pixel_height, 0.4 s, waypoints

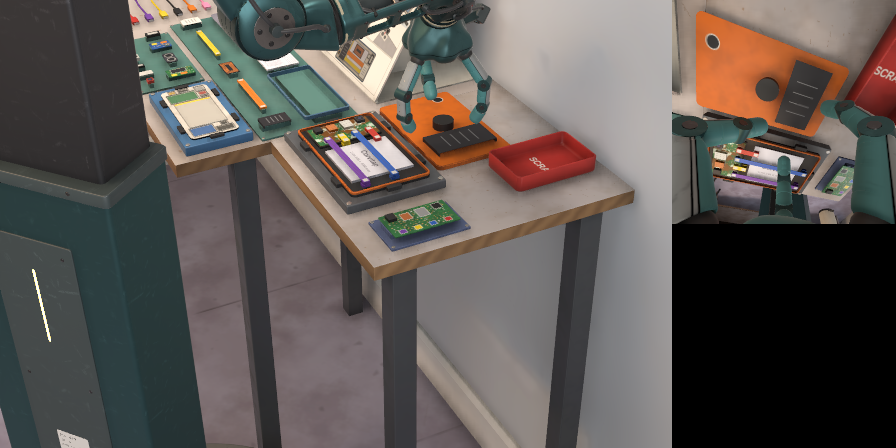R 116 774 1439, 0 100 0, 22 0 -98, 77, tips 0 -29 137, 49 28 153, -48 28 152. Base. Camera 836, -2 56 83, 100 4 0

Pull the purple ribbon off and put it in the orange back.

R409124062499533500483t500490509i484491491m516490489 B500500500
